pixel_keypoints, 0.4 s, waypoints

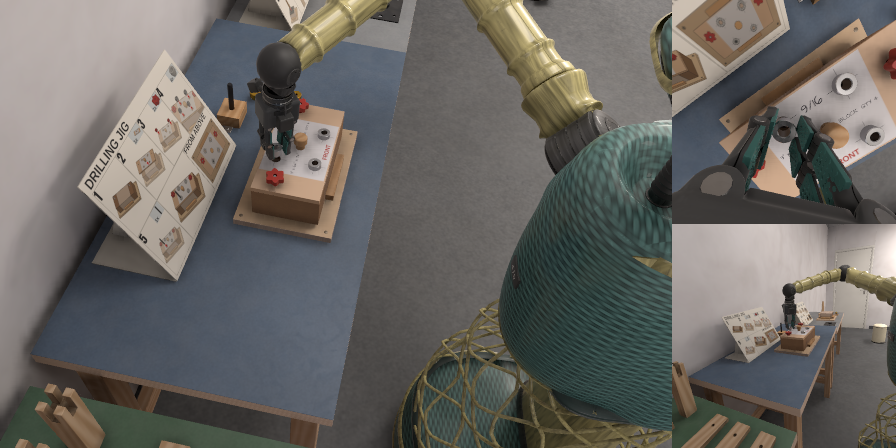R -135 -179 1341, -11 54 83, 88 -33 33, 27. Base. Camera 1115, 7 -61 -79

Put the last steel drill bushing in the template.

R440325500435382503443378496 B500500500
